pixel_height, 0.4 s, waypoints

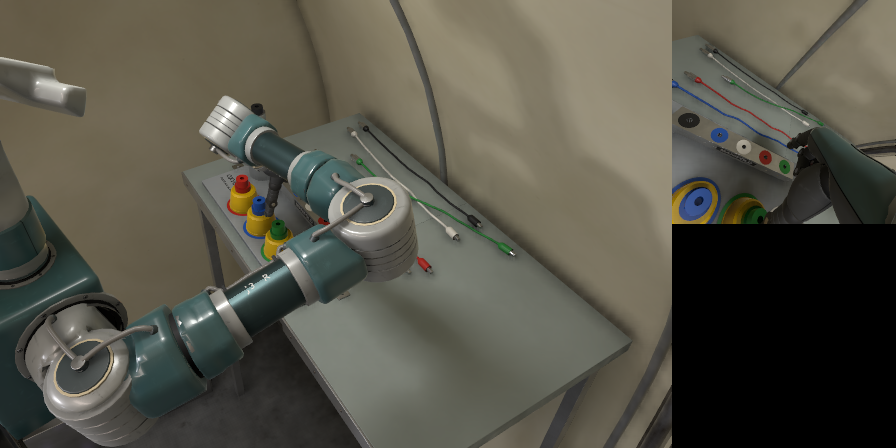R -63 685 812, 3 100 0, 93 -2 38, 72, tips 15 -12 123, 15 106 123, 6 43 74, -10 40 66, -21 40 59. Base. Camera 794, 0 67 74, 100 0 0

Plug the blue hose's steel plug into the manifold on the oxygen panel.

R300201109500500500499t500500500i500500500m500499501r500500499l500499500 B571573505
